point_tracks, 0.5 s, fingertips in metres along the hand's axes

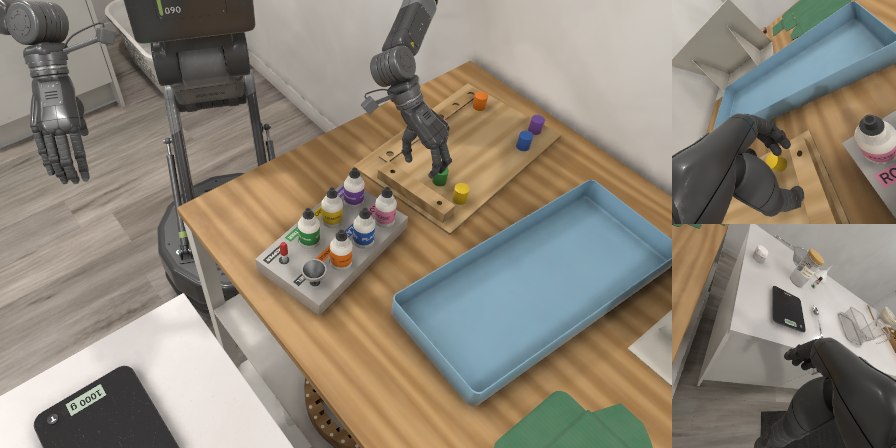R -449 -127 1098, 0 64 77, 22 75 -62, 96, tips 15 -12 123, 21 106 124, 4 106 125, -13 107 122, -28 104 102. L 185 -131 1344, 0 65 76, -77 -49 41, 49, tips 15 -15 124, 24 -80 126, 6 -79 125, -10 -40 66, -21 -39 60. Base. Camera 1081, 0 -64 -77
0: (58.3, 97.3, 1.006)
1: (82.5, 129.6, 1.134)
2: (79.9, 174.2, 1.062)
3 thumb: (0.015, -0.012, 0.123)
4 index: (0.021, 0.106, 0.124)
5 middle: (0.004, 0.106, 0.125)
6 ring: (-0.013, 0.107, 0.122)
7 little: (-0.028, 0.104, 0.102)
10: (426.8, 119.9, 1.253)
11: (407.3, 155.7, 1.358)
12: (433.8, 170.0, 1.330)
13 thumb: (0.015, -0.015, 0.124)
14 index: (0.024, -0.080, 0.126)
15 middle: (0.006, -0.079, 0.125)
16 ring: (-0.010, -0.040, 0.066)
17 little: (-0.021, -0.039, 0.060)
base: (0.000, 0.000, 0.000)

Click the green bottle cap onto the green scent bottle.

0: (58.4, 97.3, 1.006)
1: (82.6, 129.5, 1.134)
2: (80.1, 174.1, 1.062)
10: (450.3, 115.5, 1.327)
11: (430.1, 151.8, 1.428)
12: (455.3, 160.7, 1.410)
13 thumb: (0.015, -0.022, 0.124)
14 index: (0.024, -0.074, 0.125)
15 middle: (0.006, -0.075, 0.124)
16 ring: (-0.010, -0.040, 0.065)
17 little: (-0.021, -0.039, 0.059)
